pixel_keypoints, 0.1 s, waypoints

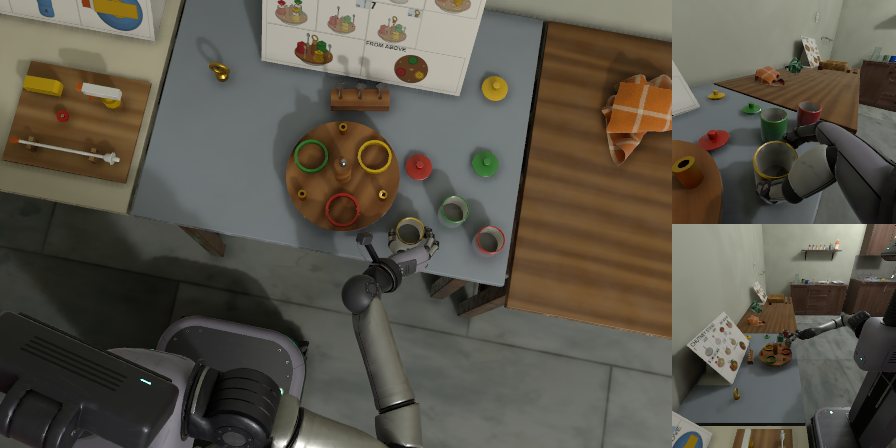R 144 18 1388, 2 -55 83, 100 2 0, 48, tips 13 8 105, 20 68 105, 5 69 105, -8 34 51. Base. Camera 1411, 0 -20 -98

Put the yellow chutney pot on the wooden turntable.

R580558468561502470588502470t501518498i499490499m500491498r500500498 B499500501
